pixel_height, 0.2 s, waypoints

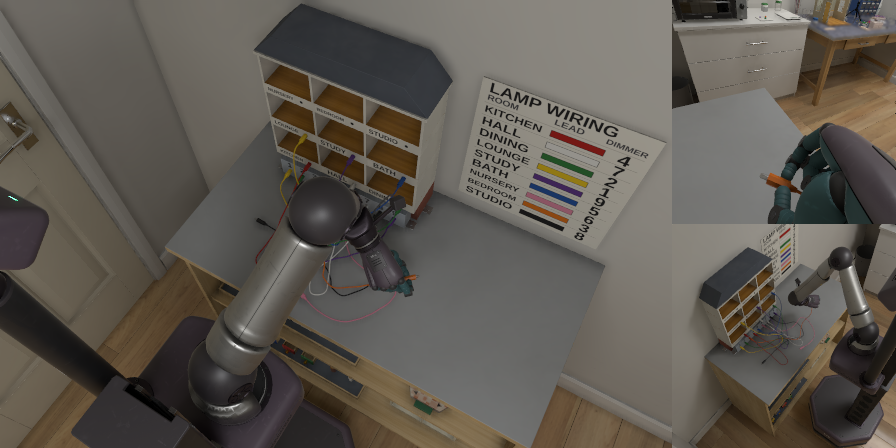R 103 1183 578, 49 87 10, 20 0 -98, 0, tips 18 35 106, 18 56 108, 6 45 63, -10 43 55, -22 42 51. Base. Camera 1327, -4 85 52, 100 5 0

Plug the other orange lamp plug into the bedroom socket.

R388251199500480500499t502516491i503485489m500500500r500500500l500500500
